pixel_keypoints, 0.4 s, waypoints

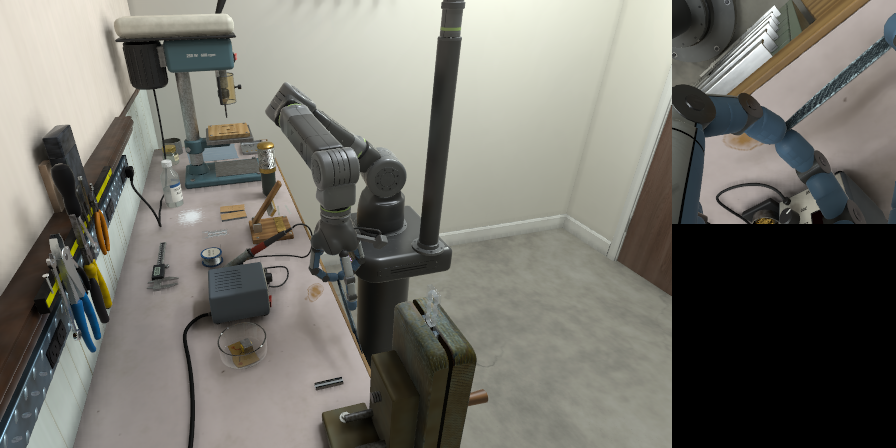R 1 119 928, 1 88 48, -93 18 -31, 0, tips 0 -10 131, 84 0 147, -1 5 131, -108 0 135. Camera 628, -1 -88 -48

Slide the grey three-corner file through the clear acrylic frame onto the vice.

R495444453504526448494528454t500501499i500500500m501496498r500500500
